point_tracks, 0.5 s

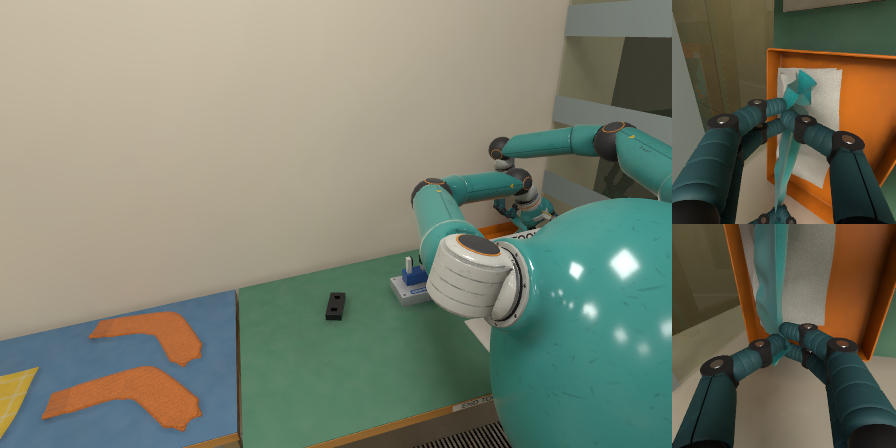R 575 -37 1301, 35 80 49, -91 41 -4, 0, tips 0 -7 142, 12 3 145, -12 6 144. L 619 39 1141, 63 63 45, -75 66 11, 0, tips 0 5 142, 12 -6 146, -12 -5 145. Base. Camera 1535, -10 -88 -46
0: (505.5, 180.6, 1.242)
1: (513.2, 210.6, 1.301)
2: (507.7, 213.1, 1.301)
3: (0.000, -0.007, 0.142)
4: (0.012, 0.003, 0.145)
5: (-0.012, 0.006, 0.144)
10: (533.5, 209.4, 1.087)
11: (547.5, 238.8, 1.142)
12: (553.2, 234.3, 1.140)
13: (0.000, 0.005, 0.142)
14: (0.012, -0.006, 0.146)
15: (-0.012, -0.005, 0.145)
base: (0.000, 0.000, 0.000)

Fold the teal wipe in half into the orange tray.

0: (494.5, 194.6, 1.256)
1: (500.9, 224.6, 1.315)
2: (495.5, 226.8, 1.314)
3: (0.000, 0.009, 0.133)
4: (0.012, -0.013, 0.136)
5: (-0.012, -0.008, 0.137)
10: (524.1, 222.7, 1.097)
11: (533.1, 254.1, 1.154)
12: (539.0, 250.2, 1.153)
13: (0.000, -0.012, 0.132)
14: (0.012, 0.011, 0.137)
15: (-0.012, 0.010, 0.137)
